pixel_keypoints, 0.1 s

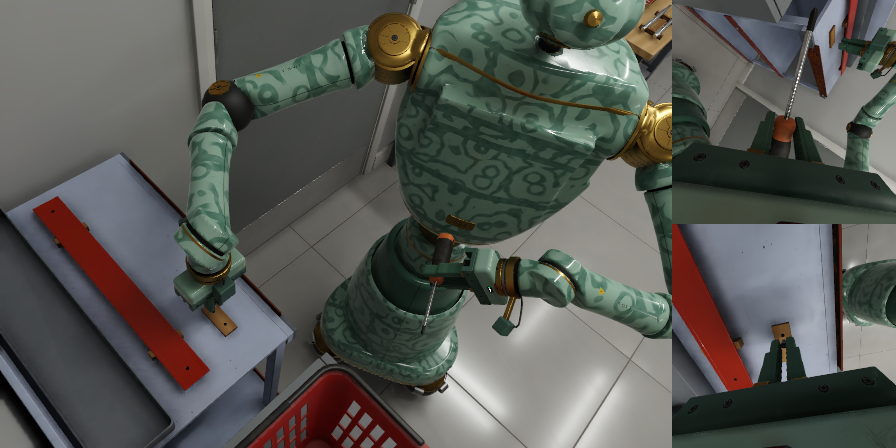R -218 138 938, -14 56 81, 69 -53 49, 8. L 177 94 952, -82 4 56, -47 -60 -65, 26. Base. Camera 1838, 14 -57 -81

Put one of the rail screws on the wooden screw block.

R372562503371617505381607501 L662578500595572509599580491 B500500500
